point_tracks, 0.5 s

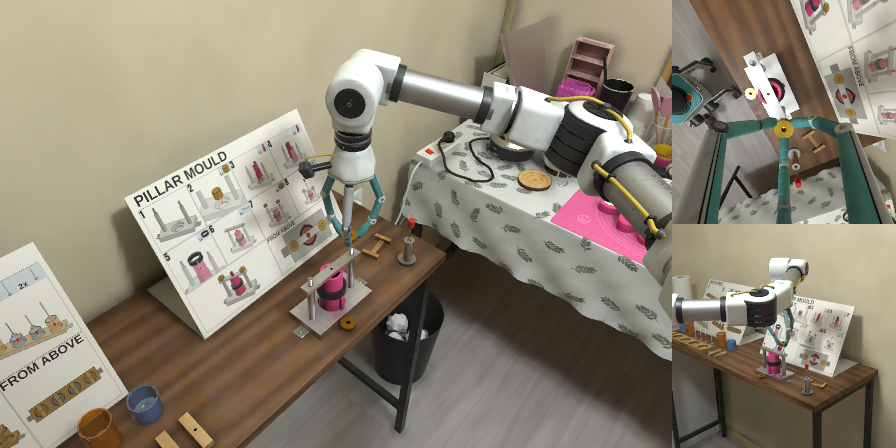R 25 21 958, -1 75 66, 14 -65 75, 24, tips 0 -18 198, 15 10 199, -17 10 199. Base. Camera 798, 0 -76 -65
0: (350.2, 182.8, 0.879)
1: (346.9, 242.0, 0.942)
2: (349.7, 226.6, 0.974)
3: (0.000, -0.018, 0.198)
4: (0.015, 0.010, 0.199)
5: (-0.017, 0.010, 0.199)
base: (0.000, 0.000, 0.000)

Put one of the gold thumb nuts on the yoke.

0: (352.0, 187.5, 0.885)
1: (349.8, 243.3, 0.953)
2: (351.4, 233.1, 0.975)
3: (0.000, -0.003, 0.194)
4: (-0.004, -0.002, 0.191)
5: (0.003, -0.002, 0.191)
